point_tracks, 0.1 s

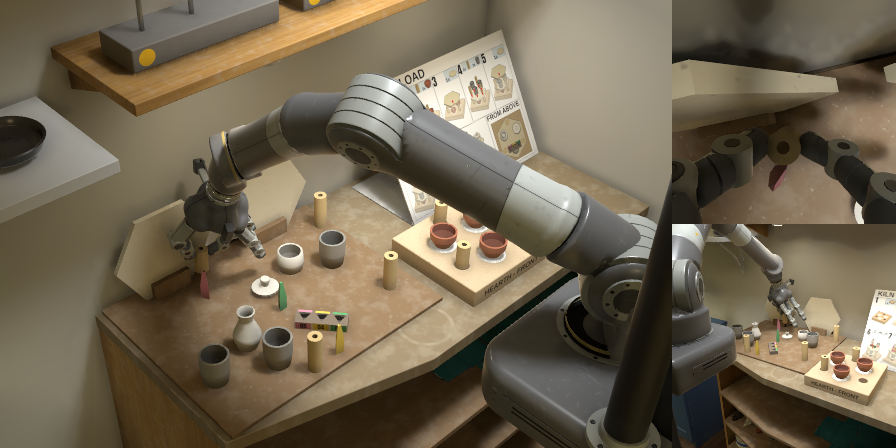R -250 46 1701, -31 57 76, 87 -15 47, 21, tips 0 -23 175, 30 110 169, 0 21 178, -30 108 170. Base. Camera 1163, 1 -80 -60
0: (214.5, 210.4, 1.610)
1: (190.4, 249.3, 1.692)
2: (210.9, 245.8, 1.711)
3: (0.000, -0.023, 0.175)
4: (0.030, 0.110, 0.169)
5: (0.000, 0.021, 0.178)
6: (-0.030, 0.108, 0.170)
base: (0.000, 0.000, 0.000)

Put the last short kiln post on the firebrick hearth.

0: (214.4, 210.6, 1.610)
1: (194.1, 248.9, 1.695)
2: (207.1, 246.6, 1.707)
3: (0.000, -0.013, 0.172)
4: (0.030, 0.104, 0.172)
5: (0.000, 0.005, 0.171)
6: (-0.030, 0.102, 0.173)
